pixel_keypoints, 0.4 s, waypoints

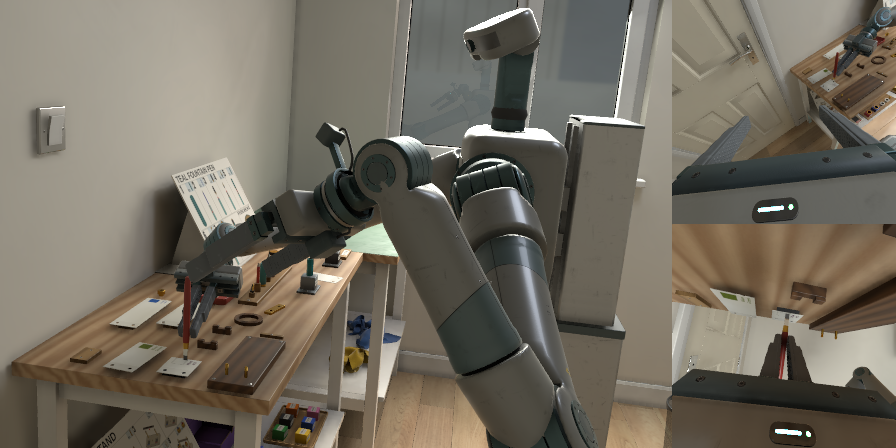R -277 197 1344, -14 60 -79, 99 10 -10, 11. L -127 56 916, -73 45 51, 58 2 81, 128. Base. Camera 1349, 7 -97 -22

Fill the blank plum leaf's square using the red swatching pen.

R369593496347656495357658496 L467501500438561500358566500 B500500500
